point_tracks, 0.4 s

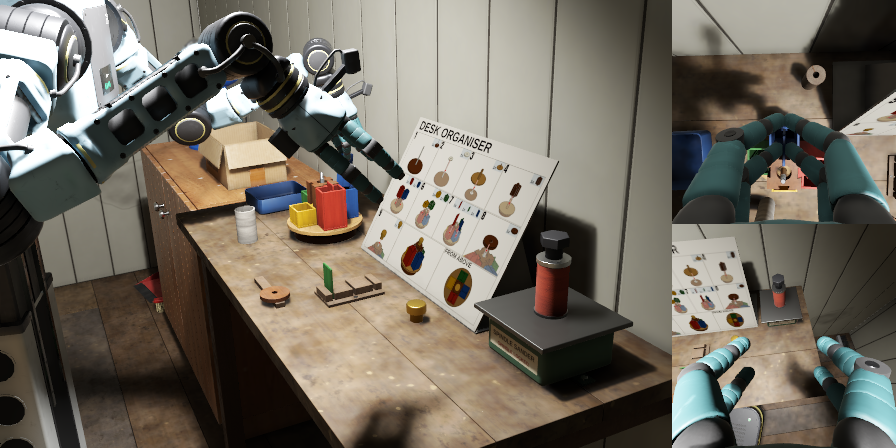R 42 -63 858, 69 58 43, 29 32 -90, 69, tips 19 -42 131, 19 43 131, -19 42 131, -19 -42 131. L 36 -163 1557, 33 83 45, 38 32 -87, 0, tips 18 7 130, 19 -6 130, -19 -8 131, -19 8 131. Base. Camera 567, -5 -94 -34
0: (299.6, 107.0, 0.806)
1: (358.0, 162.4, 0.898)
2: (382.5, 180.8, 0.818)
3: (0.019, -0.042, 0.131)
4: (0.019, 0.043, 0.131)
5: (-0.019, 0.042, 0.131)
6: (-0.019, -0.042, 0.131)
10: (333.4, 99.8, 1.503)
11: (353.0, 150.2, 1.548)
12: (349.4, 148.1, 1.565)
13: (0.018, 0.007, 0.130)
14: (0.019, -0.006, 0.130)
15: (-0.019, -0.008, 0.131)
16: (-0.019, 0.008, 0.131)
base: (0.000, 0.000, 0.000)

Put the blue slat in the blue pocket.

0: (299.5, 107.1, 0.806)
1: (358.0, 162.4, 0.898)
2: (382.6, 180.9, 0.818)
3: (0.019, -0.043, 0.131)
4: (0.019, 0.042, 0.131)
5: (-0.019, 0.043, 0.131)
6: (-0.019, -0.043, 0.131)
10: (331.6, 103.0, 1.504)
11: (352.7, 152.6, 1.550)
12: (349.1, 150.5, 1.567)
13: (0.018, 0.005, 0.130)
14: (0.019, -0.003, 0.129)
15: (-0.019, -0.004, 0.129)
16: (-0.019, 0.003, 0.129)
